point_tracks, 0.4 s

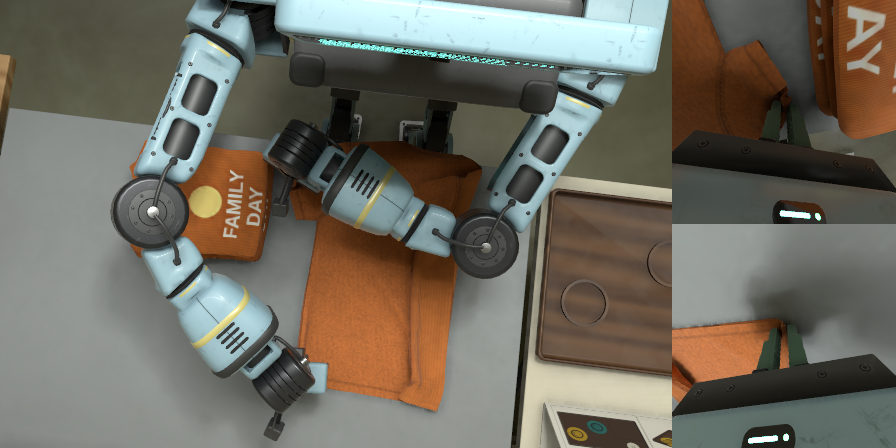R -64 262 1165, 6 17 98, -100 -6 7, 12. L -70 -91 1203, -6 10 99, -84 -54 1, 11. Base. Camera 2002, 0 -11 -99
0: (290.2, 375.5, 1.047)
1: (307.6, 371.9, 1.164)
2: (289.8, 370.7, 1.166)
10: (296.8, 160.3, 1.084)
11: (289.7, 168.7, 1.204)
12: (303.8, 177.8, 1.203)
base: (0.000, 0.000, 0.000)

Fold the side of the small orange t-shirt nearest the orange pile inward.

0: (294.2, 375.8, 1.049)
1: (308.7, 371.8, 1.166)
2: (295.7, 370.9, 1.168)
10: (299.8, 162.5, 1.087)
11: (294.2, 171.9, 1.206)
12: (304.7, 178.6, 1.206)
